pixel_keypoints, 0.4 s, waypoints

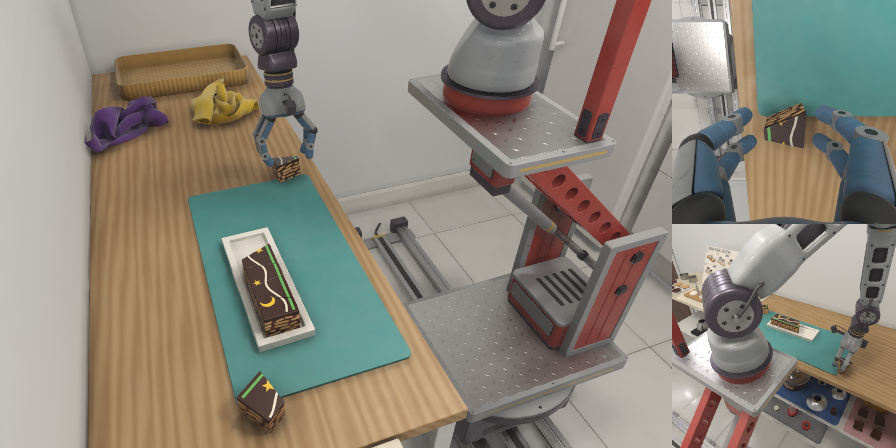R -107 -155 1137, 6 87 49, -93 22 -29, 70, tips 18 -43 147, 18 43 147, -18 43 147, -18 -42 147. Base. Camera 651, 0 -78 -62

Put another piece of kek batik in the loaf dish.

R447332513470405512434416514t500499500i500500500m500500500r500500500 B500500500
